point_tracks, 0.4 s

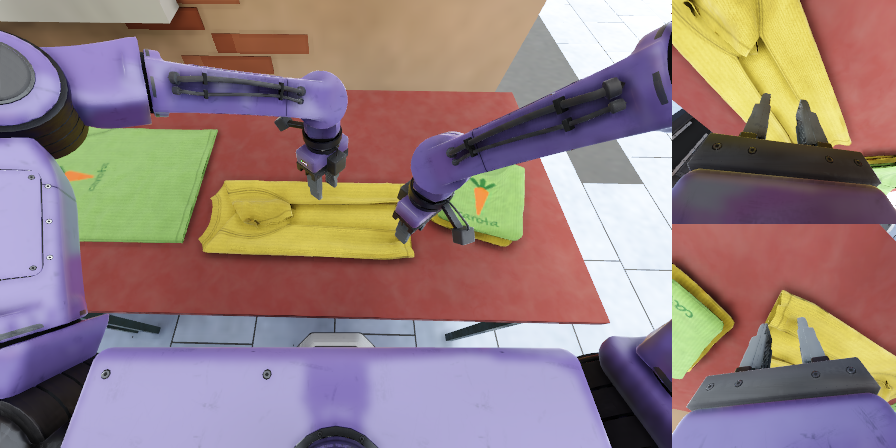R 154 11 569, 0 47 88, -78 55 -29, 38. L -27 -83 604, -2 53 85, 67 -62 40, 37. Base. Head 0 62. Camera 589, 0 -47 -88
0: (425.8, 196.3, 0.463)
1: (418.8, 220.7, 0.578)
2: (399.2, 236.3, 0.561)
10: (321.6, 142.9, 0.502)
11: (331.8, 178.1, 0.615)
12: (313.7, 192.9, 0.592)
base: (0.000, 0.000, 0.000)
head: (0.001, 1.080)

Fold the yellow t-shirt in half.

0: (424.1, 201.9, 0.469)
1: (420.1, 228.1, 0.580)
2: (395.7, 237.3, 0.570)
10: (355.6, 132.8, 0.518)
11: (362.6, 168.5, 0.630)
12: (341.0, 178.4, 0.616)
base: (0.000, 0.000, 0.001)
head: (-0.001, 1.081)
